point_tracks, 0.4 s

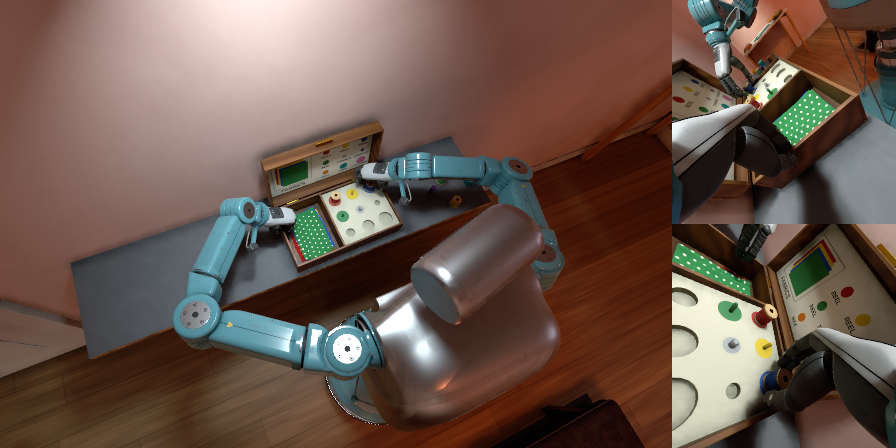R 105 -124 1201, -4 25 97, -94 -35 5, 42, tips 14 18 124, 22 75 126, 4 76 126. L -155 18 1140, -9 37 92, -90 36 -23, 0, tips 15 -37 124, 19 -52 125, 4 -53 125. Base. Camera 1136, 9 -38 -92
0: (374.2, 168.3, 1.085)
1: (378.0, 186.7, 1.200)
2: (359.5, 179.8, 1.203)
3: (0.014, 0.018, 0.124)
4: (0.022, 0.075, 0.126)
5: (0.004, 0.076, 0.126)
10: (281.0, 212.8, 1.030)
11: (279.3, 230.2, 1.138)
12: (285.8, 227.7, 1.143)
13: (0.015, -0.037, 0.124)
14: (0.019, -0.052, 0.125)
15: (0.004, -0.053, 0.125)
base: (0.000, 0.000, 0.000)

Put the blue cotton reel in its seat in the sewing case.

0: (376.2, 163.9, 1.063)
1: (379.9, 183.1, 1.177)
2: (360.9, 176.1, 1.180)
3: (0.015, 0.018, 0.124)
4: (0.021, 0.075, 0.126)
10: (281.1, 212.7, 1.029)
11: (279.4, 230.1, 1.138)
12: (285.8, 227.7, 1.142)
13: (0.017, -0.061, 0.114)
14: (0.020, -0.033, 0.116)
15: (0.005, -0.047, 0.122)
